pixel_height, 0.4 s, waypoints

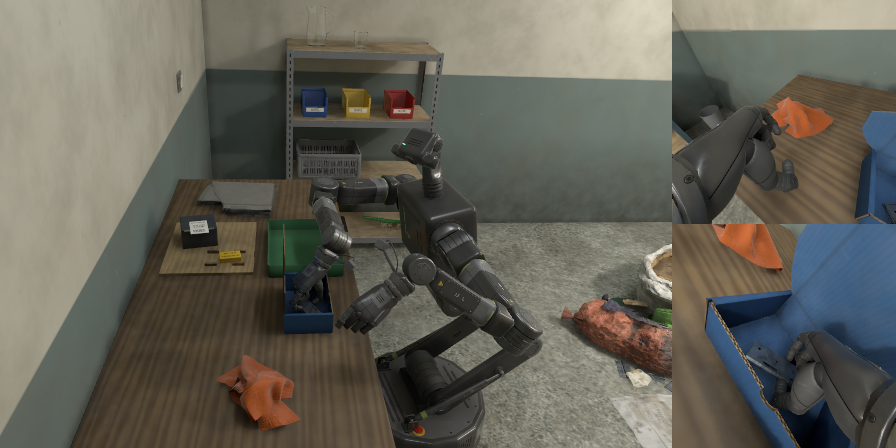R -43 959 1320, 0 100 1, -83 0 -56, 18, tips 17 25 106, 17 71 108, 6 45 63, -10 43 56, -22 41 51. L 58 813 1069, -51 82 24, 57 11 82, 27, tips 16 -18 107, 16 -76 107, 6 -44 74, -10 -40 66, -21 -39 60. Base. Camera 967, 2 46 89, 100 -4 0

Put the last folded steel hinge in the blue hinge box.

R307298039499500500507t499494500i500504500m500499503r500499503l500499502 L344321154500500500501t500501500i500500500m500500500l501500500 B500500500
